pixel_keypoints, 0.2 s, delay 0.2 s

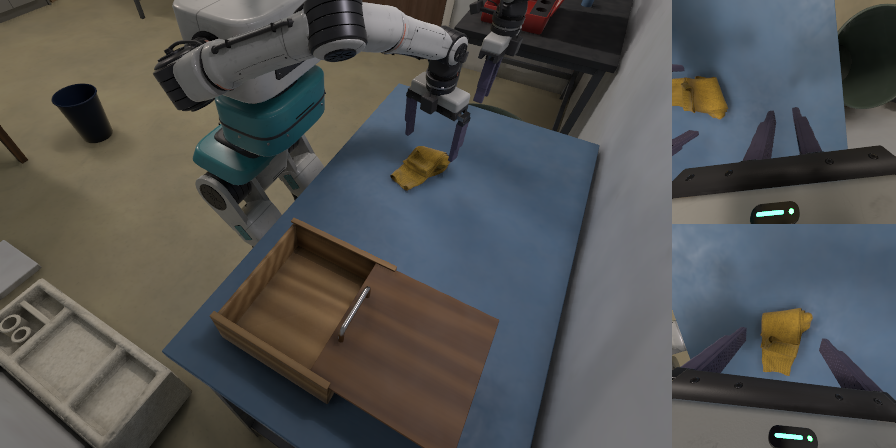R 242 -209 960, 8 56 82, 68 57 -46, 128. L 393 -349 1010, -1 63 78, 59 -62 51, 30. Base. Camera 705, 1 -62 -78

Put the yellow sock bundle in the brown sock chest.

R600319499571357499617398499 L659240498647299499640312499
